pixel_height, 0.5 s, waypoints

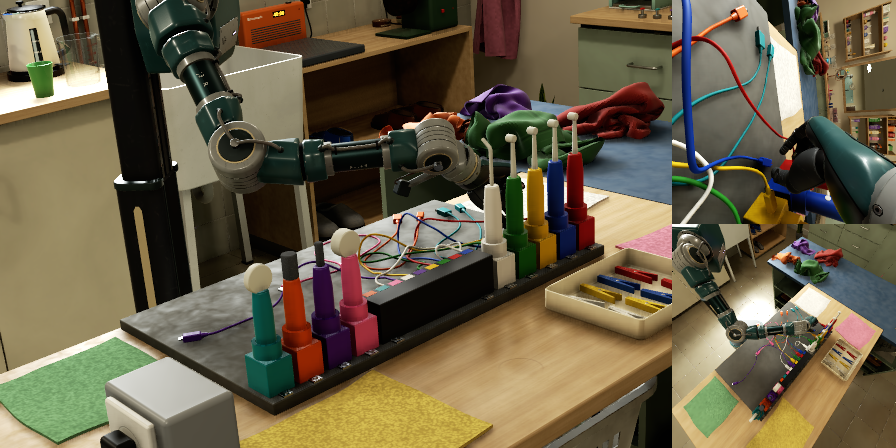R 251 649 1728, 55 82 -19, 33 -1 94, 11, tips 15 28 125, 15 65 125, 6 43 74, -10 40 66, -21 39 59. Base. Camera 710, -3 34 94, 100 8 0

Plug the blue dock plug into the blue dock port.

R511238032501488491501t500499500i500499500m500500500r500500500l500500500 B500500500
